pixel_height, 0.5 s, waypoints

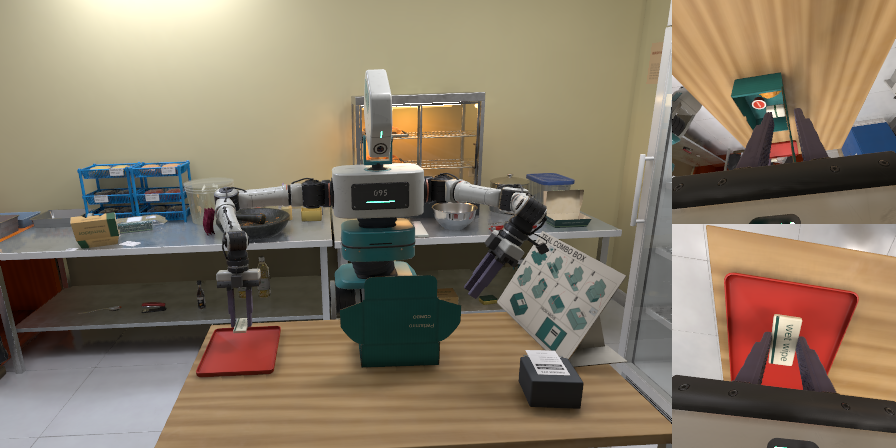R -320 695 1341, 0 98 -17, 100 0 3, 39. L 352 537 1186, -55 84 0, 0 0 -100, 33. Base. Camera 768, -1 27 96, 100 3 0

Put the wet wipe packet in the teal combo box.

R302313116500502500497 L471289231 B500500500
